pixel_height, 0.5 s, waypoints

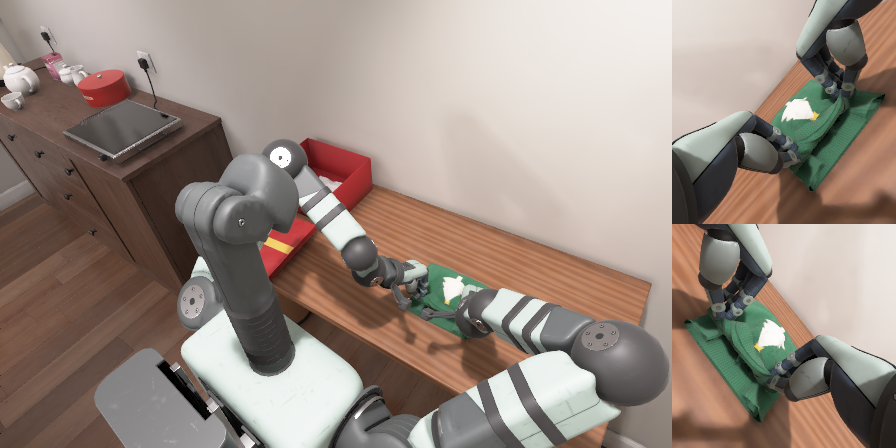R 191 820 569, -5 98 17, 41 -14 90, 0, tips 14 28 104, 18 41 105, 3 39 105, -11 38 102. L 104 817 630, 19 98 0, -74 14 -66, 0, tips 13 -30 105, 18 -41 105, 4 -39 106, -11 -38 102. Base. Camera 863, -8 67 73, 99 11 0

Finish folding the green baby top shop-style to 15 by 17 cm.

R463316029500500501500t503531485i498481490m502490494r500501500 L417297030499500501500t504467483i497517491m501510494r500500500 B500500500
